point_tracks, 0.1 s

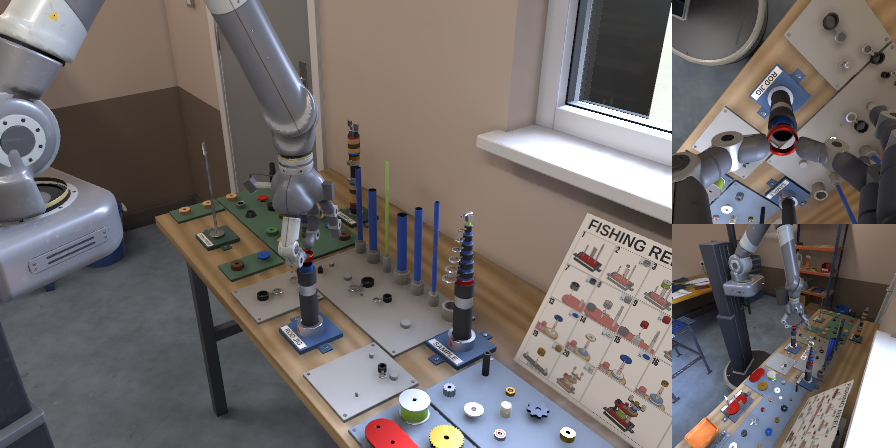R -58 54 1158, 6 87 49, 31 -48 82, 24, tips 0 -26 159, 30 95 177, 0 21 160, -30 95 176. Base. Camera 763, -4 -89 -46
0: (298.2, 194.9, 1.099)
1: (299.7, 258.0, 1.140)
2: (307.9, 245.8, 1.176)
3: (0.000, -0.026, 0.159)
4: (0.030, 0.095, 0.177)
5: (0.000, 0.021, 0.160)
6: (-0.030, 0.095, 0.176)
base: (0.000, 0.000, 0.000)

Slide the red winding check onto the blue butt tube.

0: (298.6, 198.7, 1.104)
1: (301.7, 259.4, 1.150)
2: (307.1, 251.3, 1.174)
3: (0.000, -0.019, 0.155)
5: (0.000, 0.009, 0.155)
